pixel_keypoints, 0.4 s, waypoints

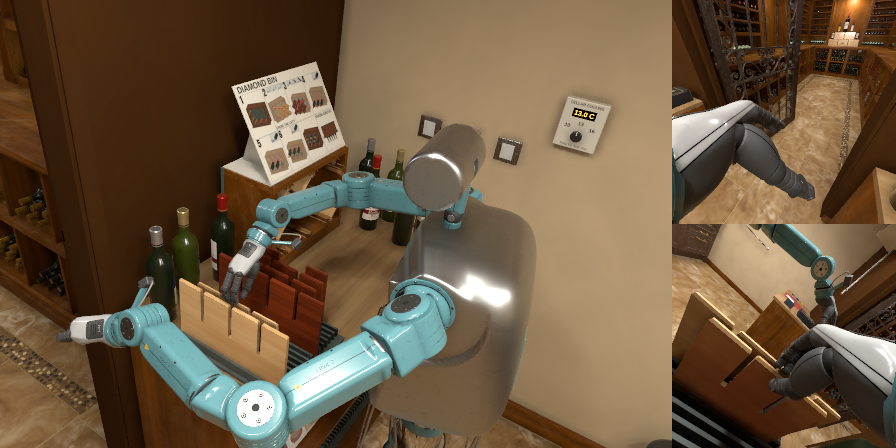R -237 177 1265, -22 91 34, -49 20 -85, 18, tips 15 30 125, 21 63 126, 4 63 125. L -494 223 1076, -26 29 92, 96 -3 28, 96, tips 16 9 124, 21 -100 126, 4 -103 126. Base. Camera 1053, 10 -85 -52

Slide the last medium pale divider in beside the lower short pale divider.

R414563528412622530400631526t500499500i500500500m500500500 L253649500294654501231662499t500501501i500498499m500500500 B500500500
